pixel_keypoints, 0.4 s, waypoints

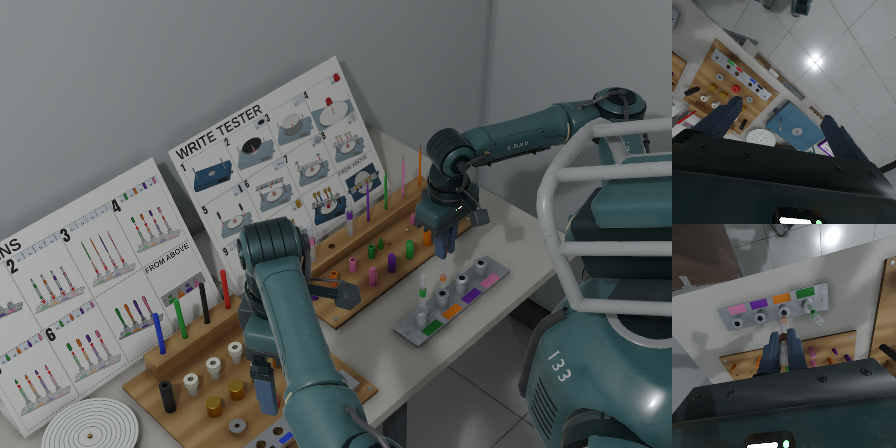R 187 42 1639, 3 74 67, -72 49 -50, 10. L -65 181 1194, 4 74 67, -27 65 -71, 110. Base. Camera 2134, -4 -74 -67

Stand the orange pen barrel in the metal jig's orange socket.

R610464505612537504602547505 L440615500 B500500500
